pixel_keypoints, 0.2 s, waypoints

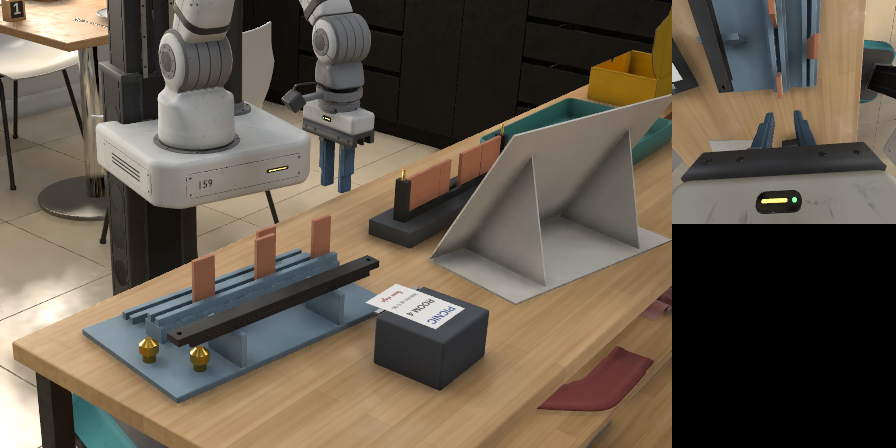R 0 -67 1575, -4 91 41, -70 -31 64, 27. Base. Camera 732, 4 -92 -40

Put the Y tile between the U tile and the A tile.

R490344488496463488475449489 B500500500
